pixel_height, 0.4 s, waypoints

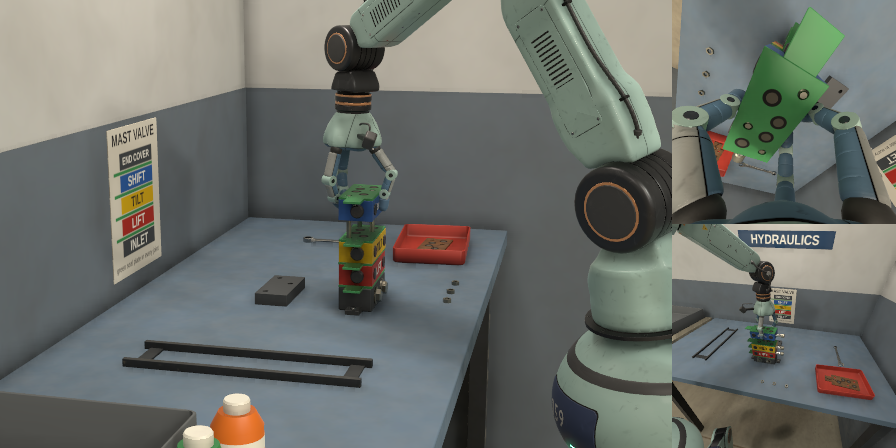R 25 332 1662, -2 100 2, -97 -2 23, 46, tips 0 -53 147, 16 12 144, -16 12 144. Base. Camera 505, 0 22 98, 100 0 0

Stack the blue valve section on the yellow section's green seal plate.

R351215148500500499485t500531493i501483496m499482495 B500500500
